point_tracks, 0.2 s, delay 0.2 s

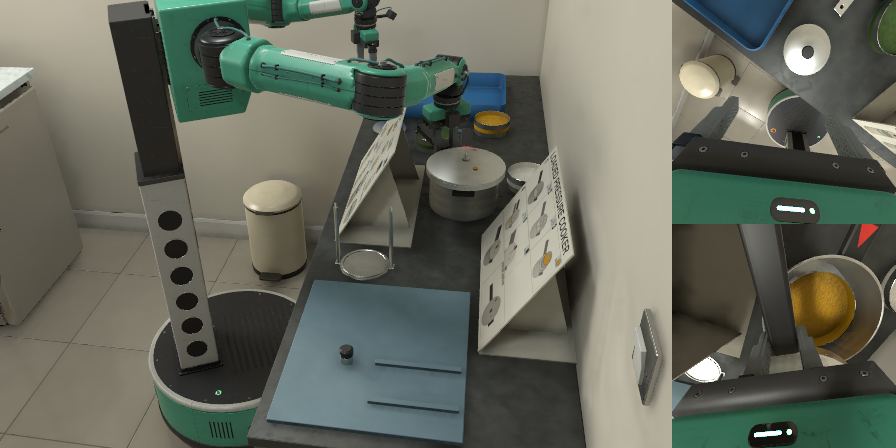R 279 -195 1785, 4 83 56, 94 -23 26, 32. L 97 -501 2193, 5 83 55, 28 52 -81, 110. Base. Camera 1877, -5 -83 -55
0: (445.7, 103.6, 1.719)
1: (434.6, 148.8, 1.779)
2: (452.6, 144.9, 1.792)
10: (364.9, 26.1, 2.126)
11: (372.4, 70.9, 2.140)
12: (359.3, 57.0, 2.245)
base: (0.000, 0.000, 0.000)

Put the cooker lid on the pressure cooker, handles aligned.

0: (442.8, 99.9, 1.765)
1: (438.3, 143.4, 1.827)
2: (444.9, 141.6, 1.833)
10: (364.8, 26.1, 2.126)
11: (372.4, 70.9, 2.141)
12: (359.3, 57.0, 2.245)
